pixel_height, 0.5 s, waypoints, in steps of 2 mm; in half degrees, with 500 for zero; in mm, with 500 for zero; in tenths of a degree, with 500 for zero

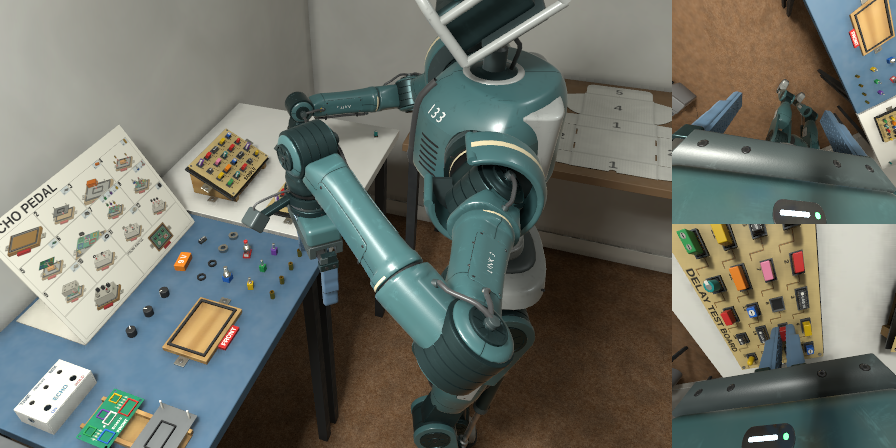R -125 931 1305, -1 100 -1, -93 0 37, 8. L -54 611 621, -1 100 0, -32 0 95, 110. Base. Camera 1817, -3 65 76, 100 4 0

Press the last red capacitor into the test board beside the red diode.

R304175442500500500492 L316267603 B500500500
